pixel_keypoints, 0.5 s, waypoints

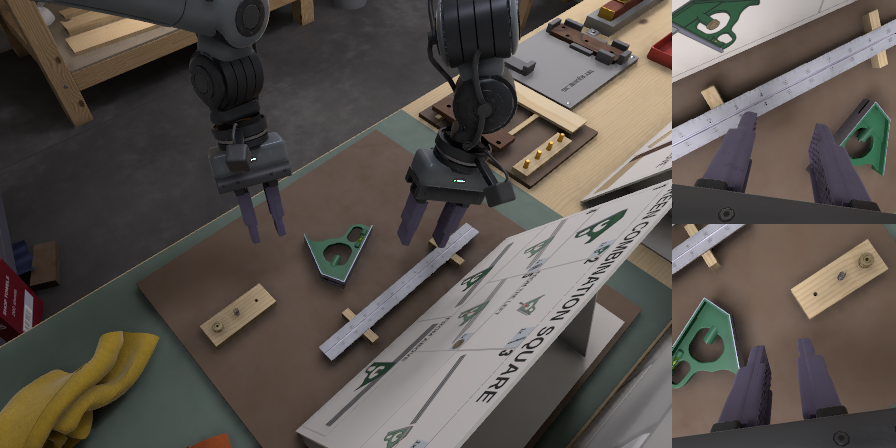R -96 6 680, 17 88 44, -94 27 -19, 25. L 124 15 696, -24 78 57, -95 -7 -30, 45. Base. Camera 622, -1 -63 -78

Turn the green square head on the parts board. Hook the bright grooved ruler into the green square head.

R444374530478488523447502522 L649392499591485523630521461
